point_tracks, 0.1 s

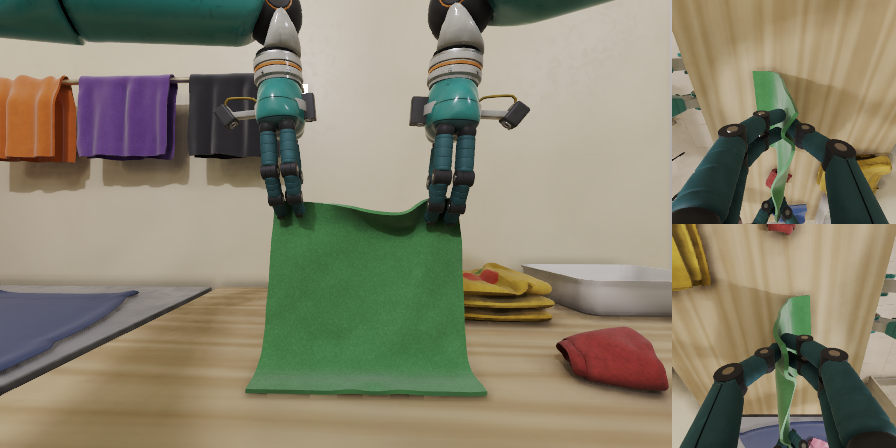R 126 -15 349, -7 99 7, -10 6 -99, 0, tips 0 -7 146, 12 4 147, -12 4 147. L -58 -25 366, 9 100 4, 8 -5 100, 0, tips 0 10 147, 12 -6 148, -12 -7 148. Base. Head 6 0. Camera 956, 0 -100 0
0: (449.6, 109.3, 0.341)
1: (437.4, 210.5, 0.359)
2: (441.8, 210.8, 0.339)
3: (0.000, -0.007, 0.146)
4: (0.012, 0.004, 0.147)
5: (-0.012, 0.004, 0.147)
10: (280.8, 107.4, 0.361)
11: (291.5, 203.2, 0.376)
12: (287.7, 202.9, 0.356)
13: (0.000, 0.010, 0.147)
14: (0.012, -0.006, 0.148)
15: (-0.012, -0.007, 0.148)
base: (0.000, 0.000, 0.000)
head: (0.098, 0.000)

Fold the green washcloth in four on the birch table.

0: (446.7, 120.4, 0.352)
1: (435.0, 218.0, 0.371)
2: (439.0, 218.8, 0.351)
3: (0.000, 0.010, 0.137)
4: (0.012, -0.010, 0.140)
5: (-0.012, -0.009, 0.140)
10: (283.4, 117.8, 0.372)
11: (293.4, 210.4, 0.388)
12: (289.8, 210.6, 0.368)
13: (0.000, -0.009, 0.138)
14: (0.012, 0.009, 0.141)
15: (-0.012, 0.007, 0.142)
